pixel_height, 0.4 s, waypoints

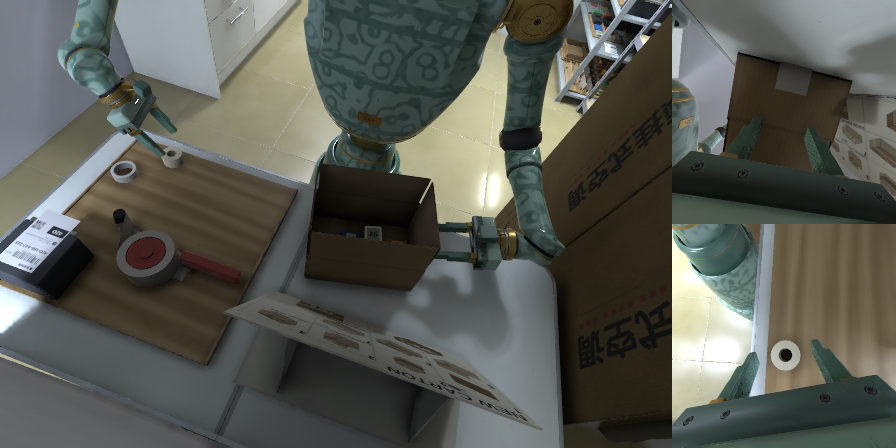R -343 639 650, 50 87 -4, -8 0 -100, 72. L 303 632 404, -97 21 11, -11 1 -99, 60. Base. Camera 723, 10 82 56, 99 -12 0

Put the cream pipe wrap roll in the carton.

R169150040500500501494 L437240092 B500500500
